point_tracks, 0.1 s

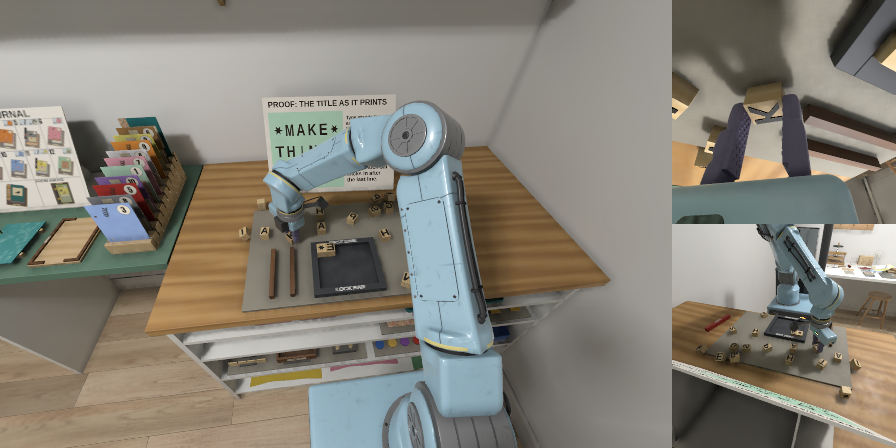R -114 35 772, -1 69 73, 69 53 -50, 29. Camera 620, 0 -69 -72
0: (288.8, 203.9, 0.685)
1: (288.5, 230.9, 0.785)
2: (299.2, 240.7, 0.760)

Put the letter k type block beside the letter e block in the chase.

0: (288.7, 203.0, 0.683)
1: (291.4, 233.0, 0.775)
2: (295.9, 237.0, 0.765)
